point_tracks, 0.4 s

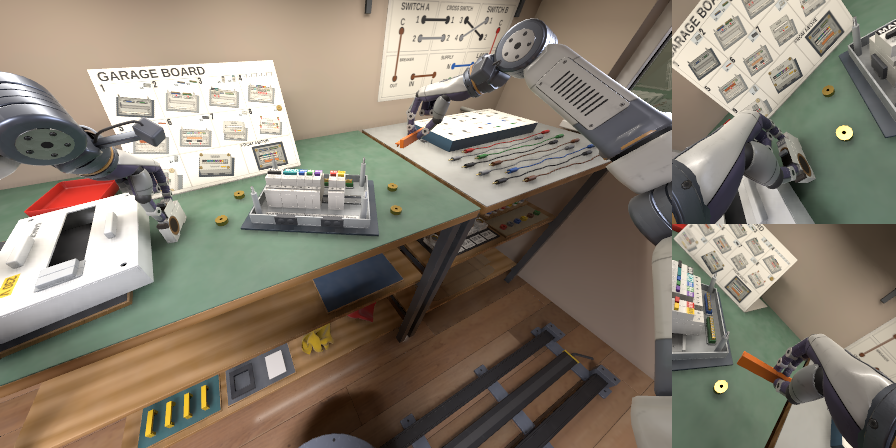R 200 -228 553, -17 61 77, -69 -64 35, 6, tips 15 37 124, 25 56 126, 6 58 125, -10 43 56, -22 42 51. L -347 -34 451, 0 75 66, 25 64 -73, 25, tips 15 -21 125, 14 -76 125, 6 -45 62, -10 -43 55, -22 -42 50. Base. Head -2 41. Camera 335, 0 -75 -66
0: (442.3, 76.2, 0.460)
1: (420.4, 133.2, 0.548)
2: (411.9, 128.1, 0.558)
3: (0.015, 0.037, 0.124)
4: (0.025, 0.056, 0.126)
5: (0.006, 0.058, 0.125)
6: (-0.010, 0.043, 0.056)
7: (-0.022, 0.042, 0.051)
10: (125.8, 148.0, 0.372)
11: (159.0, 212.7, 0.435)
12: (165.9, 199.7, 0.468)
13: (0.015, -0.021, 0.125)
14: (0.014, -0.076, 0.125)
15: (0.006, -0.045, 0.062)
16: (-0.010, -0.043, 0.055)
17: (-0.022, -0.042, 0.050)
base: (0.000, 0.000, 0.000)
head: (-0.036, 0.720)

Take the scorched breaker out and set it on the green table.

0: (442.4, 76.2, 0.460)
1: (419.4, 132.6, 0.549)
2: (412.8, 128.6, 0.556)
3: (0.018, 0.054, 0.118)
4: (0.022, 0.047, 0.122)
5: (0.005, 0.052, 0.123)
7: (-0.021, 0.041, 0.051)
10: (126.1, 148.3, 0.372)
11: (157.9, 215.3, 0.430)
12: (167.1, 197.9, 0.473)
13: (0.015, -0.010, 0.125)
14: (0.015, -0.086, 0.125)
15: (0.006, -0.044, 0.068)
16: (-0.010, -0.041, 0.061)
17: (-0.021, -0.039, 0.053)
